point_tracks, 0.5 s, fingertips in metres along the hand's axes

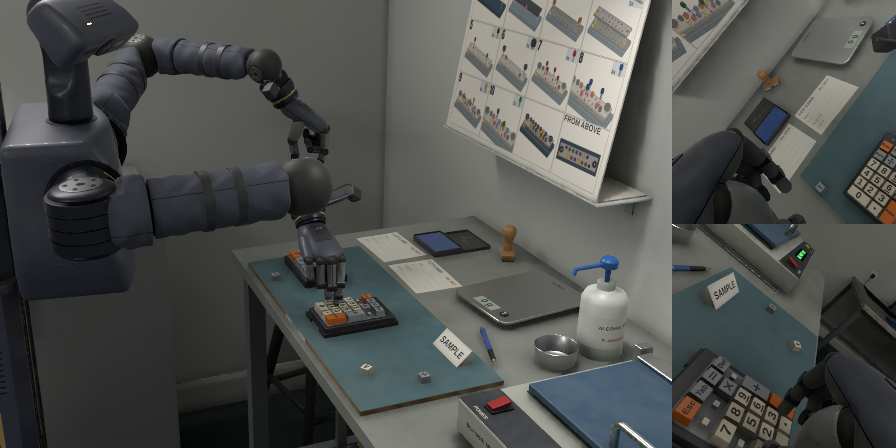R -7 134 1668, 5 97 24, 36 20 -91, 13, tips 15 27 124, 15 66 125, 7 44 74, -10 40 66, -22 39 59. L -60 -129 1900, -9 93 37, -100 -8 -5, 11, tips 15 -28 125, 15 -65 126, 6 -44 74, -10 -40 66, -21 -39 59. Base. Camera 793, 1 -93 -36
0: (328.3, 232.4, 1.639)
1: (328.2, 292.5, 1.683)
2: (334.7, 297.5, 1.653)
3 thumb: (0.015, 0.027, 0.124)
4 index: (0.015, 0.066, 0.125)
5 middle: (0.007, 0.044, 0.074)
6 ring: (-0.010, 0.040, 0.066)
7 little: (-0.022, 0.039, 0.059)
10: (311.3, 106.9, 1.856)
11: (299.4, 161.6, 1.899)
12: (314.0, 162.8, 1.901)
13 thumb: (0.015, -0.028, 0.125)
14 index: (0.015, -0.065, 0.126)
15 middle: (0.006, -0.044, 0.074)
16 ring: (-0.010, -0.040, 0.066)
17 little: (-0.021, -0.039, 0.059)
base: (0.000, 0.000, 0.000)

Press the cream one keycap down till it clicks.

0: (326.8, 244.3, 1.648)
1: (326.8, 303.8, 1.691)
2: (333.2, 309.0, 1.660)
5 middle: (0.007, 0.044, 0.073)
10: (311.2, 107.0, 1.856)
11: (299.3, 161.6, 1.899)
12: (313.8, 162.8, 1.901)
14 index: (0.015, -0.065, 0.125)
16 ring: (-0.010, -0.040, 0.065)
17 little: (-0.022, -0.039, 0.059)
